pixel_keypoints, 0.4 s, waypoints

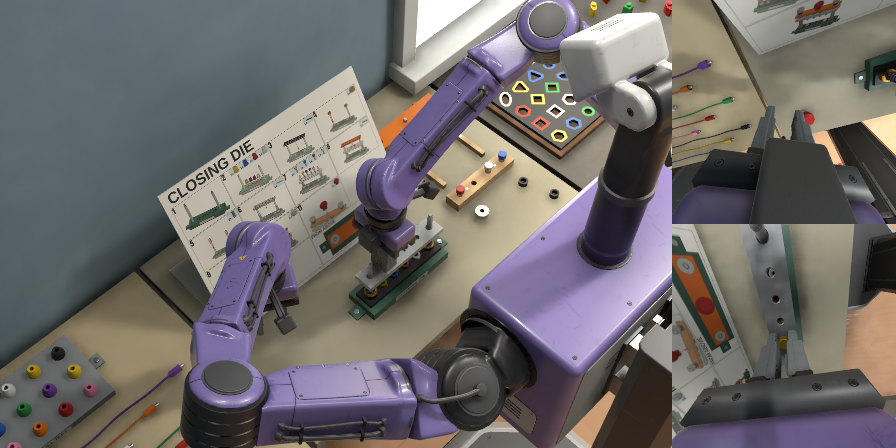R 82 60 1667, 3 58 81, 69 58 -44, 14. L -106 157 1568, 3 58 81, 97 -21 12, 26. Base. Camera 1496, -2 -58 -81

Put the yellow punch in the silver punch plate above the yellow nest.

R548491502542548500551558504 L427585500 B500500500
